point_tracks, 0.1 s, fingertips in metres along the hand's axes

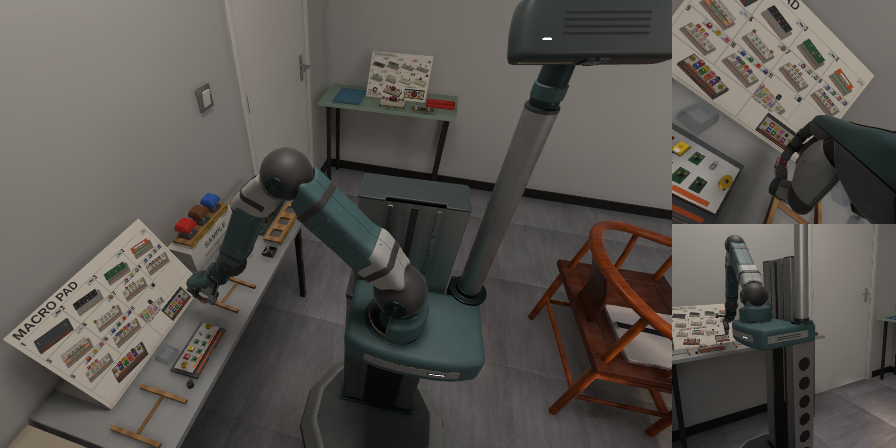R -395 231 1040, -8 77 63, -92 -30 25, 3, tips 17 34 106, 18 58 108, 7 45 63. Base. Camera 1691, 1 -76 -65
0: (196.5, 272.8, 0.964)
1: (206.4, 301.3, 1.037)
2: (200.2, 298.6, 1.043)
3 thumb: (0.017, 0.034, 0.106)
4 index: (0.018, 0.058, 0.108)
5 middle: (0.007, 0.045, 0.063)
base: (0.000, 0.000, 0.000)

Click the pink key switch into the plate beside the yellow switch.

0: (196.6, 272.6, 0.964)
1: (206.1, 301.0, 1.038)
2: (200.6, 298.6, 1.043)
3 thumb: (0.019, 0.043, 0.101)
4 index: (0.019, 0.051, 0.105)
base: (0.020, 0.000, -0.005)
